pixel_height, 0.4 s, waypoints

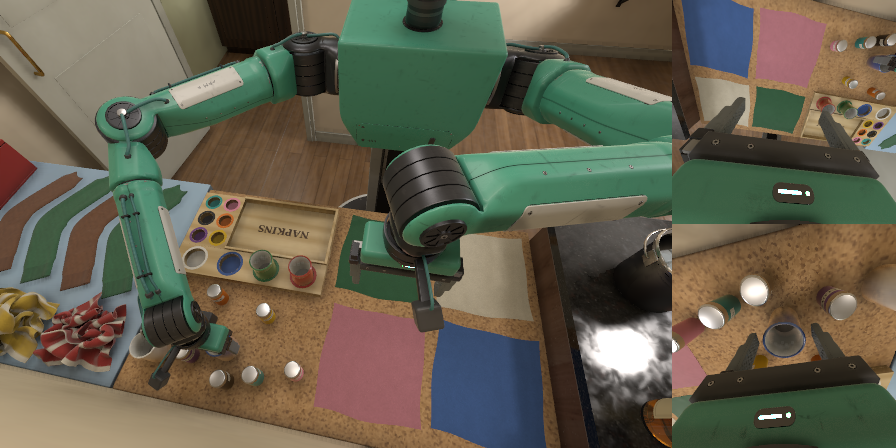R -292 740 142, 0 100 0, -98 0 20, 78. L 78 442 173, 0 100 0, -98 0 18, 110. Base. Camera 817, -2 85 53, 100 3 0

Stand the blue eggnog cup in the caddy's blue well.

R220346050500500500500 L396280375500500500500 B500500500
